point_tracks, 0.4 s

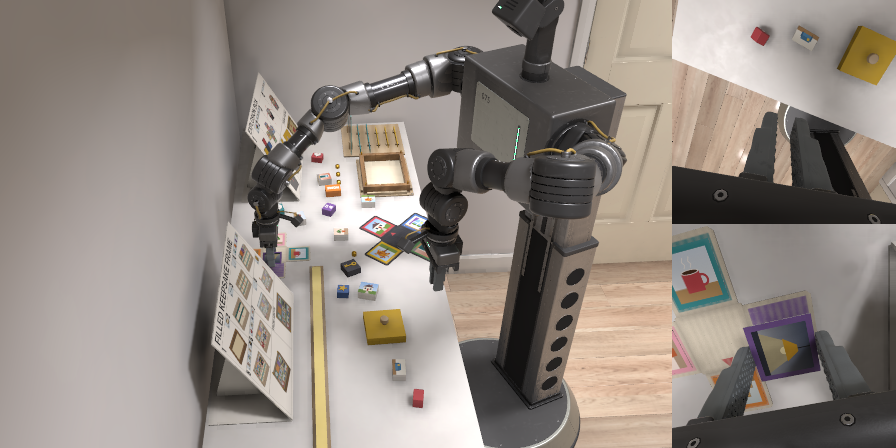R -182 89 1985, 3 80 60, 4 60 -80, 54. L 215 124 1501, 2 80 60, -22 -59 78, 13. Base. Camera 1321, -2 -80 -60
0: (267.0, 220.6, 1.913)
1: (271.3, 246.4, 2.014)
2: (270.3, 262.9, 1.955)
10: (439.3, 236.9, 1.429)
11: (432.8, 275.8, 1.514)
12: (438.0, 285.9, 1.488)
base: (0.000, 0.000, 0.000)

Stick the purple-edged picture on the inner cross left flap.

0: (268.6, 232.4, 1.939)
1: (272.6, 256.5, 2.043)
2: (271.5, 274.7, 1.979)
10: (439.2, 237.0, 1.429)
11: (432.7, 276.0, 1.514)
12: (437.9, 286.1, 1.488)
